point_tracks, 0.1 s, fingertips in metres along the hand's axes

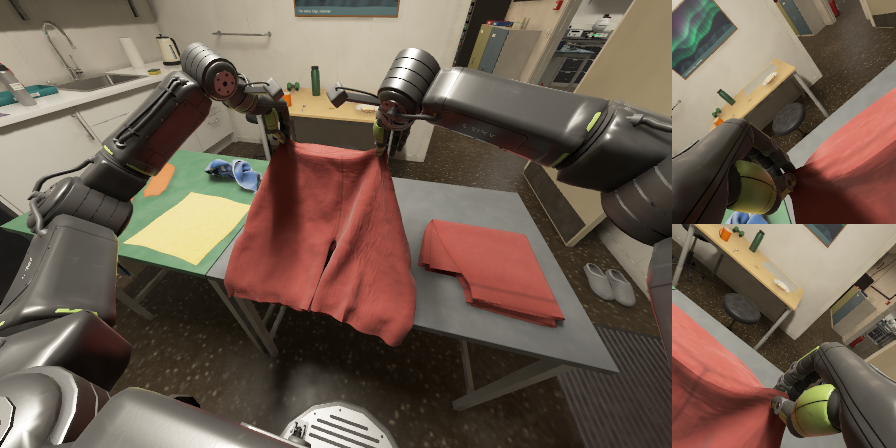R 104 -167 524, 3 55 83, 15 -83 54, 0, tips 18 47 121, 21 60 127, 5 53 124, -13 50 122, -27 52 109. L -137 -219 577, 9 55 83, -36 79 -49, 0, tips 16 -46 121, 20 -59 126, 4 -53 124, -12 -51 122, -28 -53 109. Base. Head 15 44. Camera 1332, 0 -72 -69
0: (388.2, 99.6, 0.424)
1: (379.1, 154.2, 0.519)
2: (379.5, 148.6, 0.530)
3 thumb: (0.018, 0.047, 0.121)
4 index: (0.021, 0.060, 0.127)
5 middle: (0.005, 0.053, 0.124)
6 ring: (-0.013, 0.050, 0.122)
7 little: (-0.027, 0.052, 0.109)
10: (266.1, 89.2, 0.478)
11: (280.1, 140.4, 0.572)
12: (283.8, 135.7, 0.582)
13 thumb: (0.016, -0.046, 0.121)
14 index: (0.020, -0.059, 0.126)
15 middle: (0.004, -0.053, 0.124)
16 ring: (-0.012, -0.051, 0.122)
17 little: (-0.028, -0.053, 0.109)
base: (0.000, 0.000, 0.000)
head: (0.262, 0.763)

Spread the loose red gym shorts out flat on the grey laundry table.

0: (389.0, 80.6, 0.403)
1: (379.7, 139.8, 0.501)
2: (380.1, 134.0, 0.511)
3 thumb: (0.021, 0.079, 0.101)
4 index: (0.019, 0.033, 0.114)
5 middle: (0.005, 0.044, 0.120)
10: (261.1, 72.2, 0.457)
11: (277.1, 127.3, 0.554)
12: (280.9, 122.4, 0.563)
13 thumb: (0.021, -0.078, 0.102)
14 index: (0.019, -0.033, 0.114)
15 middle: (0.005, -0.045, 0.119)
17 little: (-0.028, -0.052, 0.109)
